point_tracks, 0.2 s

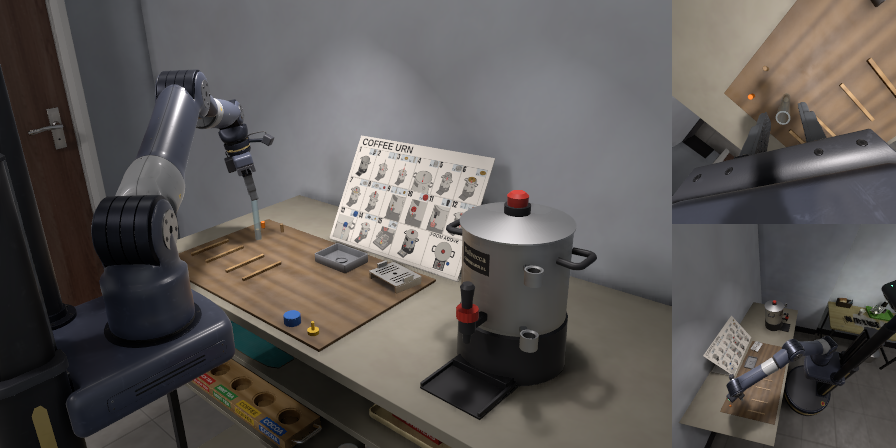R -228 -85 1659, 23 88 41, 26 35 -90, 40. Base. Camera 1460, -6 -92 -38
0: (238.8, 151.1, 1.609)
1: (250.2, 188.6, 1.686)
2: (253.3, 195.4, 1.631)
base: (0.000, 0.000, 0.000)

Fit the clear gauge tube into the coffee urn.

0: (238.7, 151.0, 1.609)
1: (250.3, 188.8, 1.684)
2: (253.1, 195.0, 1.634)
